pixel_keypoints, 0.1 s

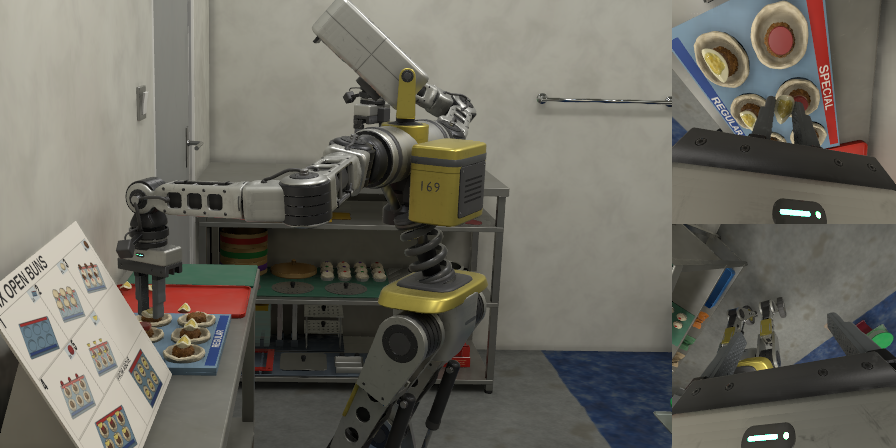R 90 -191 2280, -3 98 21, 52 -16 84, 110. L -334 154 1581, -2 98 21, -87 -13 48, 24. Camera 1429, 3 -98 -21

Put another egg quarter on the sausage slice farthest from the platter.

R535320500 L304536475296633472316636480
